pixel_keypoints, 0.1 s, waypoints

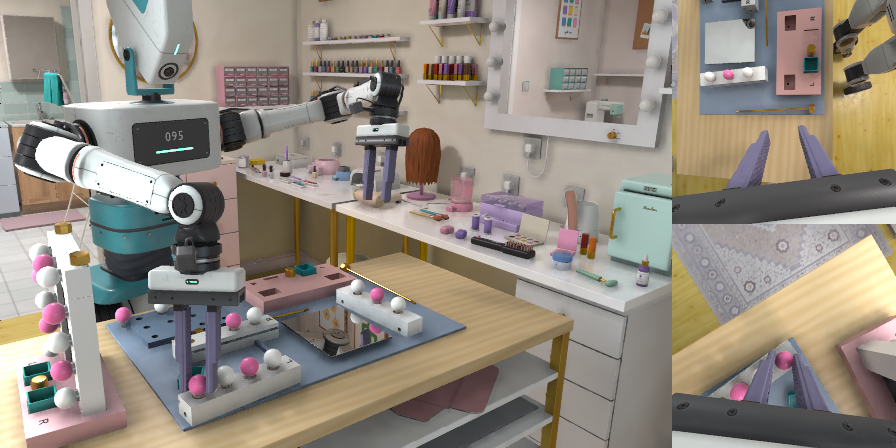R -199 229 835, -1 100 9, -100 -2 8, 27. L 96 -67 1360, -9 100 3, -69 -8 72, 47. Base. Camera 503, 1 -96 -27

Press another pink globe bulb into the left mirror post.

R363636508370756510356755507 L545382499529456501552458497 B500500500
